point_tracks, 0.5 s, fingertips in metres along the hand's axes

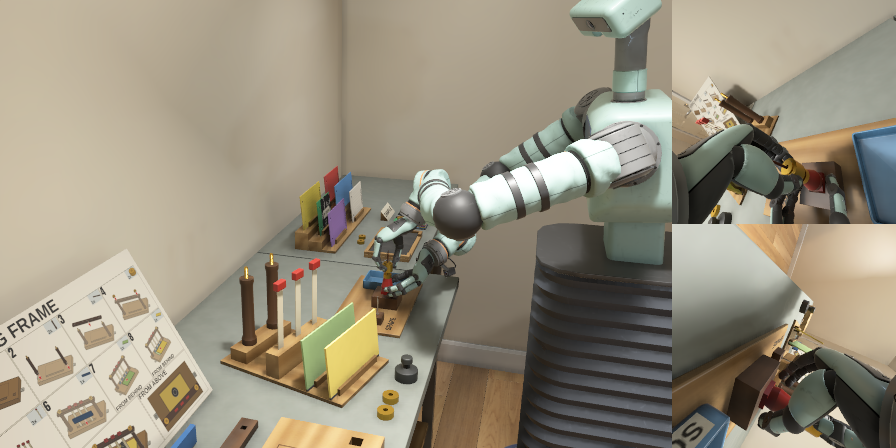R 126 144 1522, -88 41 24, -11 33 -94, 46, tips 13 10 105, 18 69 105, 3 69 105. L 119 92 1507, 0 94 34, 92 -13 36, 16, tips 13 -25 105, 17 -55 106, 3 -53 105. Base. Camera 695, 0 -94 -33
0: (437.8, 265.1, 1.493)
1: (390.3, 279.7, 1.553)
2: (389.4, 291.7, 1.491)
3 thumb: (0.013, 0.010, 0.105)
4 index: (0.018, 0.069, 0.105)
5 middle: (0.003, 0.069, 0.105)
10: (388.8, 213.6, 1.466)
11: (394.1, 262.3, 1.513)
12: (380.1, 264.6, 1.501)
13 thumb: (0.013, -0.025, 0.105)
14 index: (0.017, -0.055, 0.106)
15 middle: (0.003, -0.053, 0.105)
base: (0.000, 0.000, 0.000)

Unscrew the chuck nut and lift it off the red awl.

0: (437.8, 265.1, 1.493)
1: (390.3, 279.8, 1.552)
2: (389.5, 291.7, 1.491)
3 thumb: (0.012, 0.010, 0.105)
10: (389.0, 212.8, 1.466)
11: (391.3, 262.1, 1.510)
12: (383.2, 263.5, 1.502)
13 thumb: (0.016, -0.040, 0.101)
14 index: (0.016, -0.042, 0.103)
15 middle: (0.003, -0.051, 0.105)
